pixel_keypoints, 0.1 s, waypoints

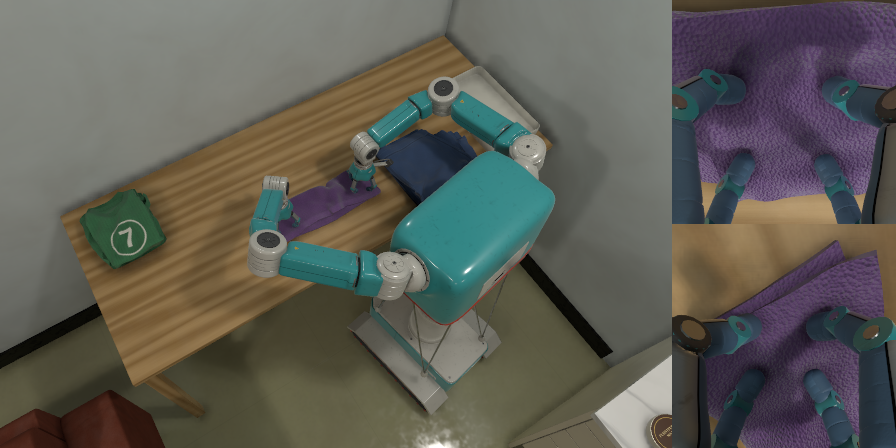R 86 -137 1833, -1 47 88, -59 71 -38, 42, tips 0 -28 123, 27 0 123, 0 28 123, -28 0 123. L -176 -7 1764, 0 47 89, 24 -86 45, 64, tips 0 39 123, 39 0 123, 0 -38 123, -40 0 123. Base. Camera 2351, 0 -47 -88

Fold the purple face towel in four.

R527409502530429503519450501t500499501i501500501m500499500r500500500 L441470500449479502441515500t500501501i502500501m500498500r499500500 B500500501
